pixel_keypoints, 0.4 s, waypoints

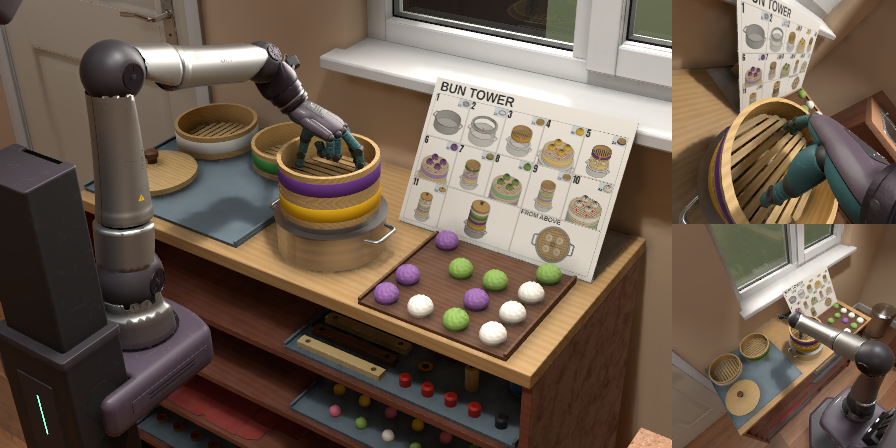R -14 -114 1874, 4 86 50, 97 9 -23, 96, tips 15 -11 123, 24 105 124, 6 106 125, -10 41 66, -21 39 60. Base. Camera 1045, -5 -85 -52

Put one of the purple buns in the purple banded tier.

R501298474482387472526390477t500516502i500480501m500479500r500500500l500500500 B500500500
